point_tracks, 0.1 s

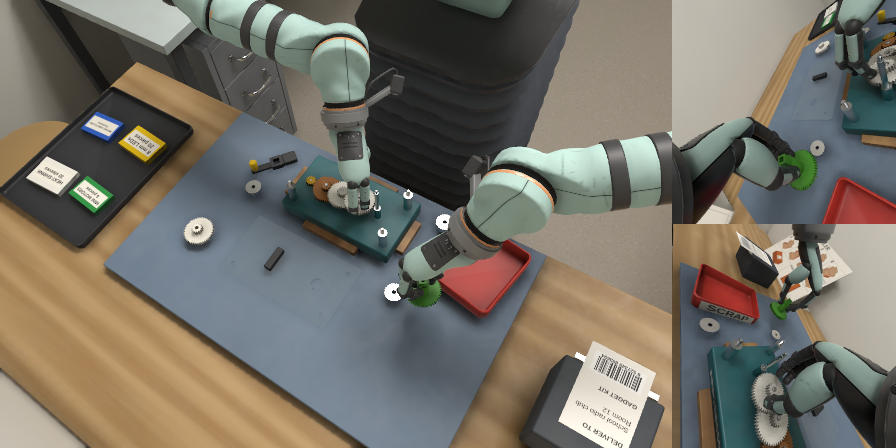R 36 -47 779, 9 49 87, 2 87 -50, 27, tips 13 20 105, 18 59 106, 3 59 105. L 116 78 684, 10 49 86, 92 -37 11, 9, tips 13 -27 104, 18 -50 106, 3 -49 104. Base. Camera 1558, -10 -49 -86
0: (354.2, 142.7, 0.675)
1: (358.2, 179.6, 0.790)
2: (359.6, 205.4, 0.767)
3: (0.013, 0.020, 0.105)
4: (0.018, 0.059, 0.106)
5: (0.003, 0.059, 0.105)
10: (426.5, 239.8, 0.580)
11: (431.6, 277.2, 0.685)
12: (411.7, 285.8, 0.682)
13: (0.013, -0.027, 0.104)
14: (0.018, -0.050, 0.106)
15: (0.003, -0.049, 0.104)
base: (0.000, 0.000, 0.000)

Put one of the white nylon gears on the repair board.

0: (354.4, 145.2, 0.681)
1: (358.6, 181.6, 0.796)
2: (360.0, 207.2, 0.773)
10: (433.9, 265.8, 0.595)
11: (434.7, 300.2, 0.700)
12: (421.5, 305.9, 0.698)
13: (0.015, -0.039, 0.101)
14: (0.017, -0.039, 0.102)
15: (0.004, -0.046, 0.102)
base: (0.000, 0.000, 0.001)
